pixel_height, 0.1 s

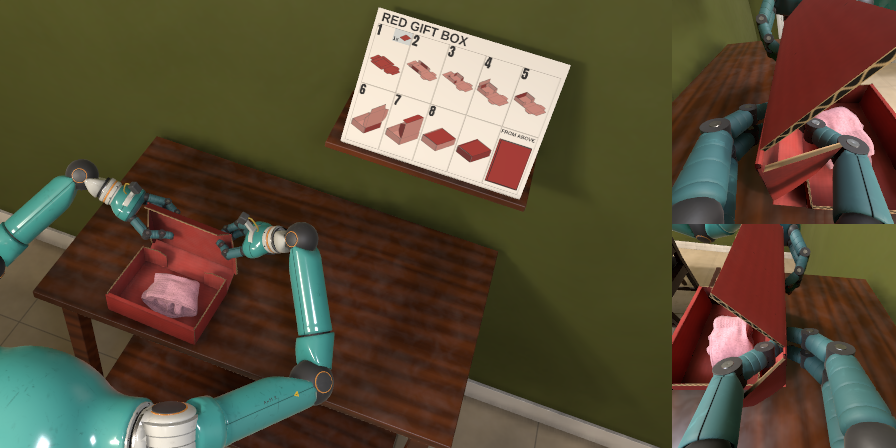R -95 1300 1074, -74 56 37, 34 -16 93, 0, tips 0 -6 144, 12 8 146, -12 7 146. L -220 1321 1117, 89 39 -26, -33 14 -93, 19, tips 0 19 146, 12 -17 146, -12 -17 146. Base. Camera 1455, 10 74 66, 99 -13 0

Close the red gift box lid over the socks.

R222240154500500500500t500528481i500476487m500477487 L170225140500500501499t500499500i500500501m500501500 B500500500
